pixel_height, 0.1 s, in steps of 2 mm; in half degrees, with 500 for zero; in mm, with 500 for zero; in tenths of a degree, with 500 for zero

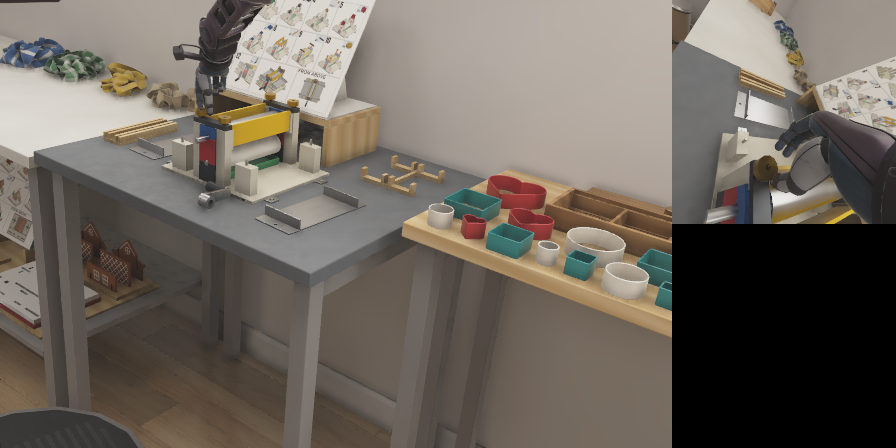R -236 442 1543, 1 100 -1, -30 1 95, 24, tips 7 19 104, 20 56 105, 5 56 104, -8 34 56, -18 33 50. Base. Camera 1415, 3 40 91, 100 -8 0

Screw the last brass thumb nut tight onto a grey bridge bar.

R189107486500500501499t506502500i500501501m500501500r500500500l500500500 B500500500
